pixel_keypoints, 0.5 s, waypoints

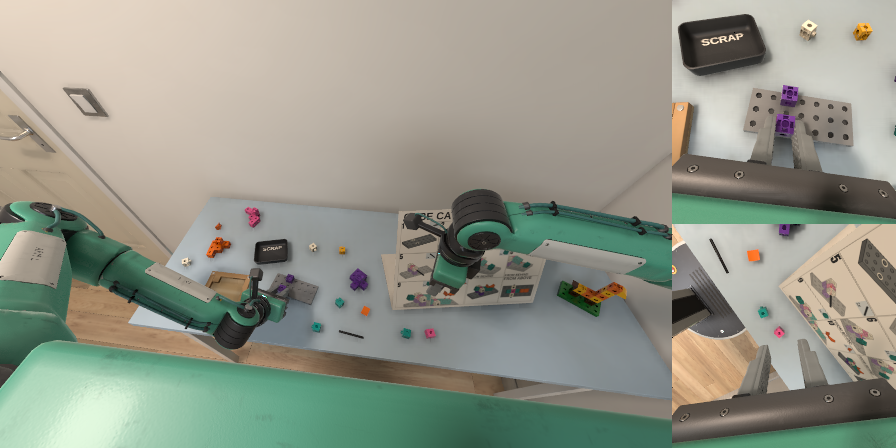R 214 126 523, 0 64 77, 44 -69 57, 32. L -161 196 710, 22 -7 97, 94 27 -19, 19. Base. Head 6 50. Camera 1487, 0 -64 -77

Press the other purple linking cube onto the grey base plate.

R618540499 L424621510449599510442596506 B500500500
